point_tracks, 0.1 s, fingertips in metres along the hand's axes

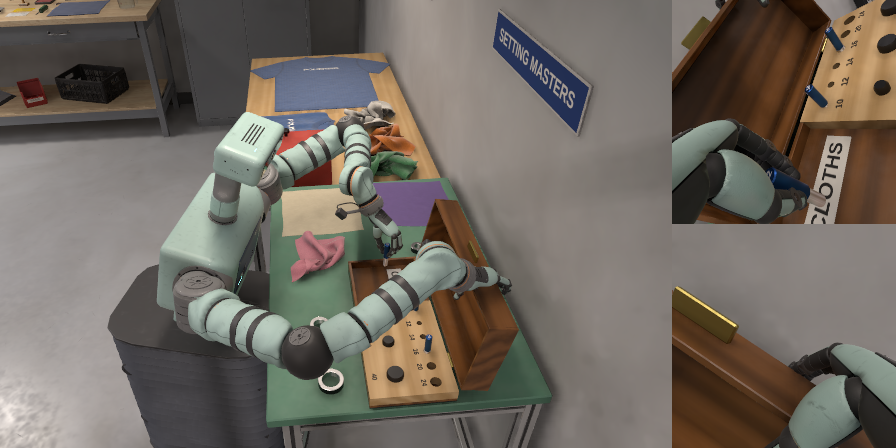R 308 145 1135, 14 55 82, 98 -20 -4, 81, tips 13 -10 103, 18 89 104, 3 90 105. L 129 71 1371, 1 80 60, -86 -30 42, 6, tips 12 -31 105, 17 -51 106, 3 -48 105. Base. Camera 1847, -2 -80 -60
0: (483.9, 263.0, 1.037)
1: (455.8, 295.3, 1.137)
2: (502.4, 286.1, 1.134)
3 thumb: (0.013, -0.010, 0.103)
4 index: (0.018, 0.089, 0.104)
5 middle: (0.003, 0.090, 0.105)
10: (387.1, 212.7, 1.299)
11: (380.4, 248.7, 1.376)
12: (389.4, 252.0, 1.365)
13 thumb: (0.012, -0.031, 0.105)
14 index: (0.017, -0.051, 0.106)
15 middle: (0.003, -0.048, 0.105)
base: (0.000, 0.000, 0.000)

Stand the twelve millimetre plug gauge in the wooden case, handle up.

0: (483.3, 263.7, 1.038)
1: (455.1, 295.9, 1.138)
2: (501.7, 286.7, 1.134)
3 thumb: (0.013, -0.010, 0.104)
4 index: (0.017, 0.088, 0.104)
10: (389.6, 222.2, 1.269)
11: (383.8, 259.0, 1.345)
12: (390.9, 261.6, 1.337)
13 thumb: (0.014, -0.051, 0.097)
14 index: (0.017, -0.035, 0.100)
15 middle: (0.004, -0.043, 0.102)
